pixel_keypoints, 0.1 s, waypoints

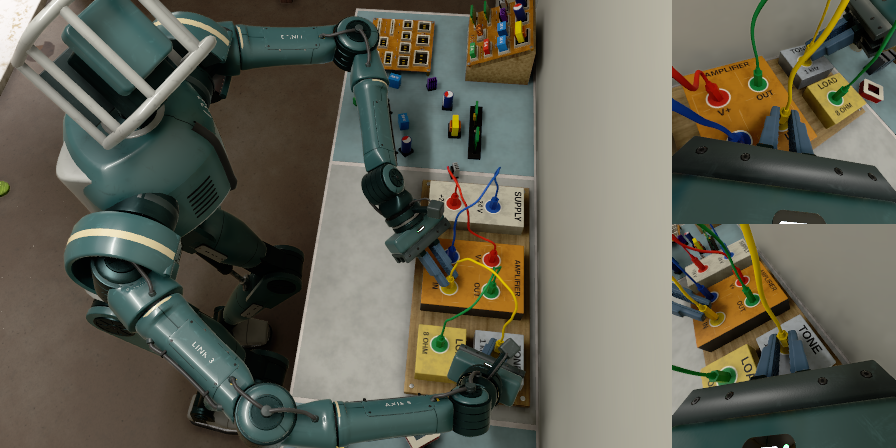R 281 216 1255, 40 -29 87, 89 36 -29, 14. L 203 96 1331, 57 80 18, -74 60 -32, 14. Base. Camera 2070, -5 -52 -85

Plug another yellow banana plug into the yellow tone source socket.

R643741521651693520662700524 L574511516603592523611582519 B500500500
